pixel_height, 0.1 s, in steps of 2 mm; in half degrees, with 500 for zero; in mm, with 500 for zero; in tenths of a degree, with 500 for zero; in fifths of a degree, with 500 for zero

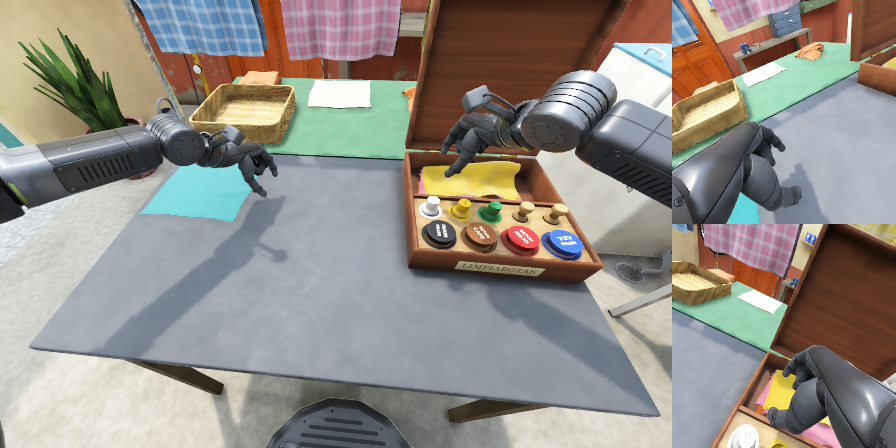R 227 326 446, -26 95 17, 11 -15 98, 32, tips 15 15 124, 15 80 125, 6 44 74, -10 40 66, -21 39 60. L -170 415 488, 35 93 -4, -24 5 -97, 36, tips 15 -12 124, 15 -82 126, 6 -43 74, -10 -40 66, -21 -39 59. Base. Head 5 42. Camera 1285, -1 76 65, 100 1 0

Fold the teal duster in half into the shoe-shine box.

R447159479500500500499t500500500i500500500m500500500l501500500 L268181435500500500501t500500500i500500500r500500499l500500500 B499555499
